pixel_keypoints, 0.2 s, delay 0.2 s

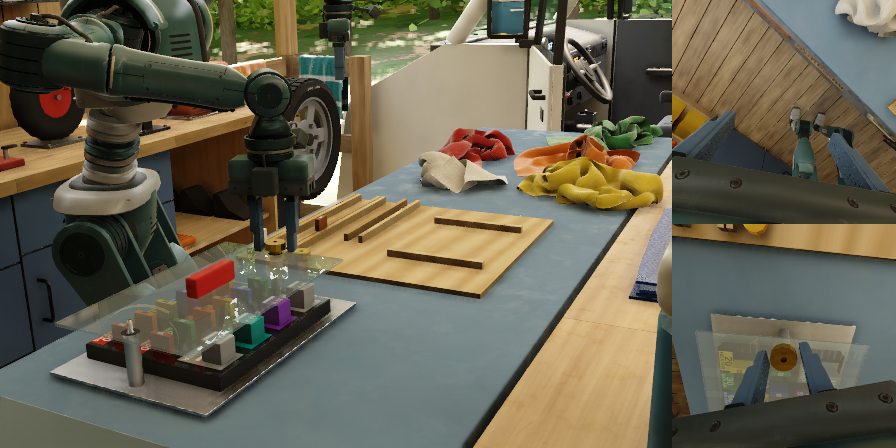R -85 25 1147, 3 96 28, 98 2 -18, 36. L 10 -353 1894, 3 96 29, -3 29 -96, 110. Base. Camera 435, -3 -96 -29

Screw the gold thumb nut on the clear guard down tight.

R434400500423531480454519520 L502193500 B500500500
